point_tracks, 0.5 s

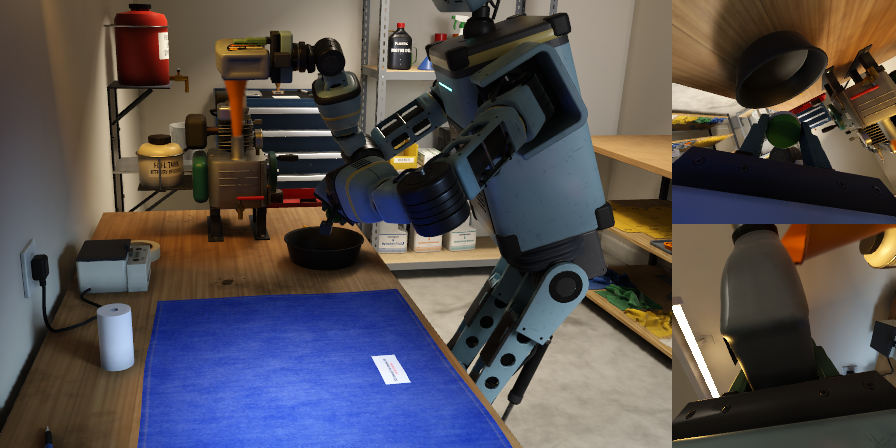R -221 -380 1595, -98 4 -17, -3 91 41, 55. L -2 -25 1596, -12 28 95, -78 -62 9, 41. Base. Camera 1353, 2 -96 -29
0: (290.3, 56.1, 1.616)
1: (237.4, 39.2, 1.580)
2: (238.2, 72.6, 1.611)
10: (341.2, 195.3, 1.482)
11: (323.8, 203.8, 1.599)
12: (344.7, 220.6, 1.594)
base: (0.000, 0.000, 0.000)

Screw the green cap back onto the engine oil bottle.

0: (290.6, 64.4, 1.622)
1: (238.2, 49.8, 1.581)
2: (238.5, 78.6, 1.622)
10: (341.3, 195.2, 1.482)
11: (325.6, 205.1, 1.598)
12: (343.1, 219.2, 1.594)
